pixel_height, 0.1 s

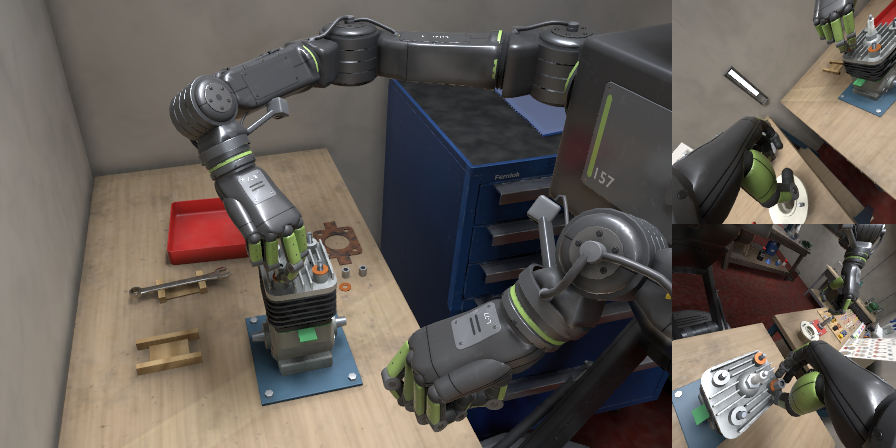R -77 502 621, 1 100 -1, 70 -1 -71, 16, tips 15 31 125, 23 62 125, 6 63 125, -10 40 66, -21 39 59. L 100 473 369, 0 100 -1, 100 0 -1, 18, tips 17 -23 106, 17 -70 108, 6 -44 74, -10 -40 66, -21 -39 60. Base. Camera 706, 0 57 82, 100 0 0

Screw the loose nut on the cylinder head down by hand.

R278264204497461496501t500500500m500501500r500500500l500500500 L442408233500500500501t500501500i500500500m500500500l500500500 B500500500
